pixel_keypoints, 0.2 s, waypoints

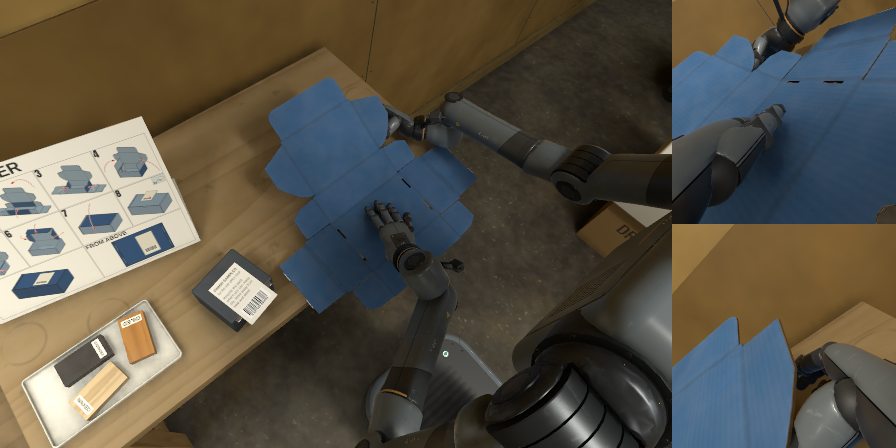R 63 -239 1087, -89 46 -4, -44 -82 37, 96, tips 15 -12 122, 29 106 123, 6 107 124, -18 107 121. L 135 55 1015, -10 32 94, 25 92 -29, 29, tips 59 -103 73, 33 -142 98, 6 -156 98, -22 -146 95. Base. Camera 1694, 5 -47 -88

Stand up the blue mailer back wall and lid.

R565328500534384500513335500t502500500i500500500m500500501r500500500 L567513525557548522552525521t500500500i501499498m500503504r500501501 B500500500
